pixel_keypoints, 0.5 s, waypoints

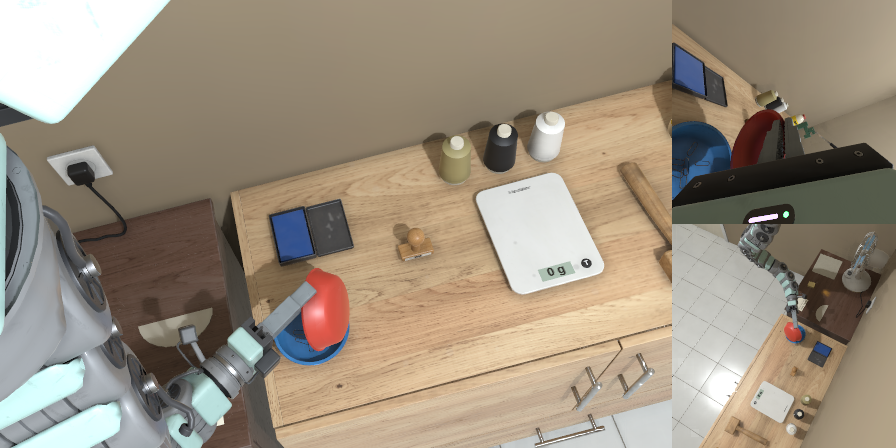R -47 108 1065, 67 -64 38, 11 -41 -90, 6. Base. Camera 1156, -11 -48 -87

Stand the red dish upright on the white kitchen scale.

R465635489528570474533574478 B500500500
